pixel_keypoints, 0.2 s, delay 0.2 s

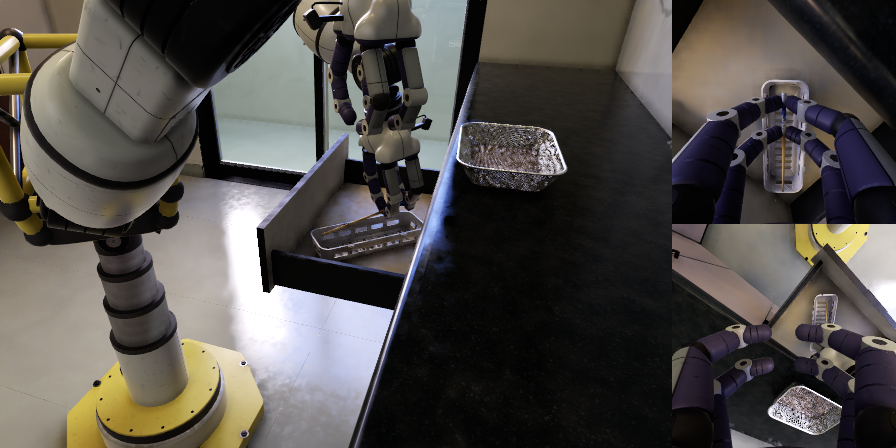R 62 -168 809, 1 86 51, -36 -47 80, 34, tips 29 -30 211, 29 29 211, -29 30 211, -29 -30 211. L 148 -51 1144, 18 81 56, 38 47 -80, 2, tips 29 13 235, 29 -14 234, -29 -13 234, -29 13 234. Camera 643, 0 -86 -51

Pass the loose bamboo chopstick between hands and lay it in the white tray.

R537249500t500500500i500500500m500500500r500500500 L553424515559487516556483510t500489495i500517493m500516493r500486494
